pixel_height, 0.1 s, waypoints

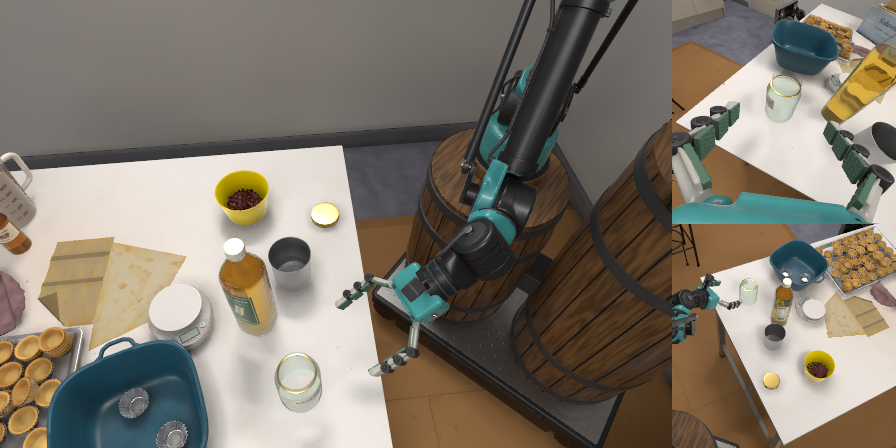R 30 717 283, -77 53 -35, -41 0 91, 116. Camera 864, 0 81 59, 100 0 0

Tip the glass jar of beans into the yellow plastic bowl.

R357334157499500500500
